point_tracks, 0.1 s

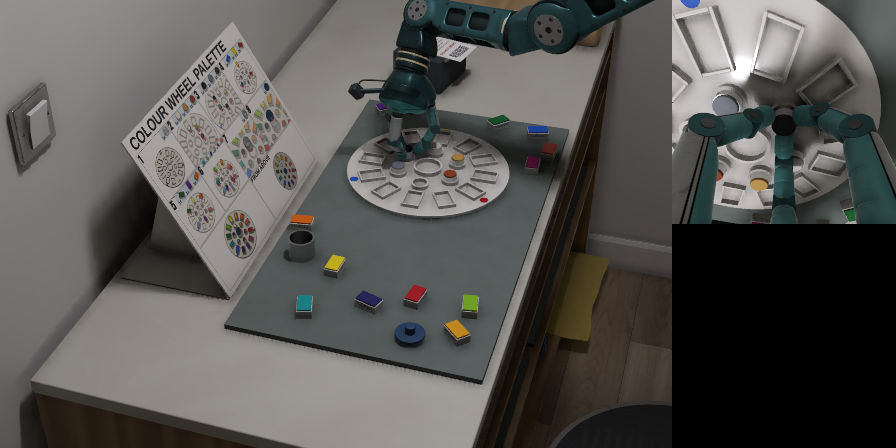R 129 -139 2040, 2 81 59, 48 -52 70, 19, tips 0 -18 151, 16 9 152, -15 9 152. Base. Camera 1121, -3 -81 -58
0: (406.8, 88.8, 1.969)
1: (400.9, 151.8, 2.026)
2: (410.4, 141.6, 2.054)
3: (0.000, -0.018, 0.151)
4: (0.016, 0.009, 0.152)
5: (-0.015, 0.009, 0.152)
base: (0.000, 0.000, 0.000)

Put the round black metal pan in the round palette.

0: (406.6, 89.4, 1.969)
1: (400.9, 152.3, 2.026)
2: (409.9, 142.5, 2.053)
3: (0.000, -0.019, 0.151)
5: (-0.016, 0.009, 0.152)
